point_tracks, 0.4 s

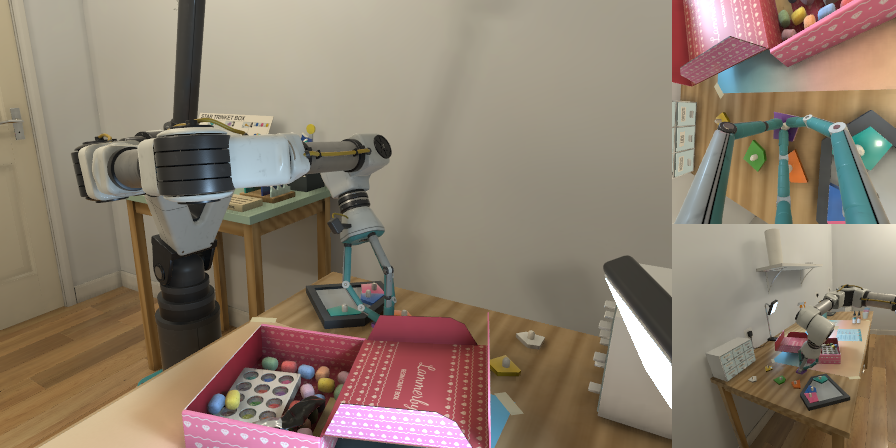R 89 166 886, 25 94 -22, -37 30 88, 8, tips 0 -9 199, 9 5 199, -10 5 199. Camera 462, -1 -96 -29
0: (366.4, 251.1, 0.912)
1: (387.2, 313.0, 0.874)
2: (380.3, 315.1, 0.898)
3: (0.000, -0.009, 0.199)
4: (0.009, 0.005, 0.199)
5: (-0.010, 0.005, 0.199)

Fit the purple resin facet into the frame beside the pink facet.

0: (342.9, 237.6, 0.924)
1: (377.5, 291.0, 0.921)
2: (369.1, 294.5, 0.931)
3: (0.000, -0.003, 0.197)
4: (0.002, 0.001, 0.196)
5: (-0.003, 0.002, 0.197)
